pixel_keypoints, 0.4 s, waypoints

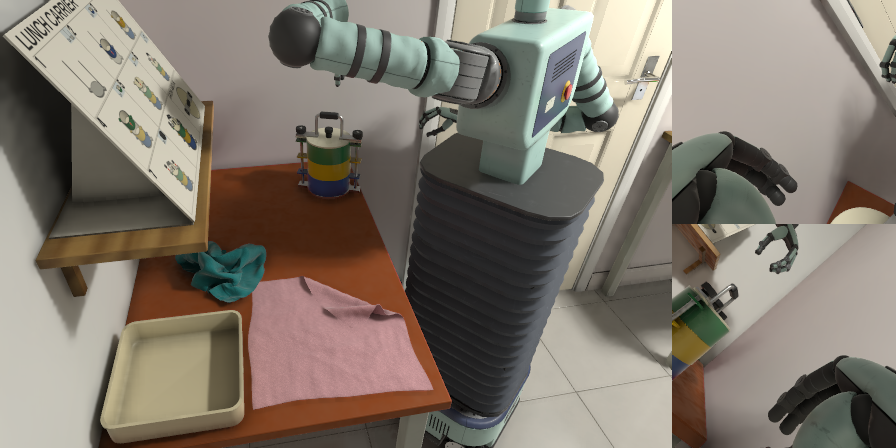R 279 -292 1467, -72 52 45, -69 -62 -38, 22, tips 13 22 105, 18 56 106, 4 56 105. L 8 -372 1213, -1 81 59, -15 58 -80, 33, tips 13 -16 105, 18 -62 106, 3 -62 105. Base. Camera 753, 1 -80 -59

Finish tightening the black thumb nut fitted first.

R621321500592363499585353501t500500500i499500499m500500500 L474213514476291510474279515t500500500i500500500m500499500
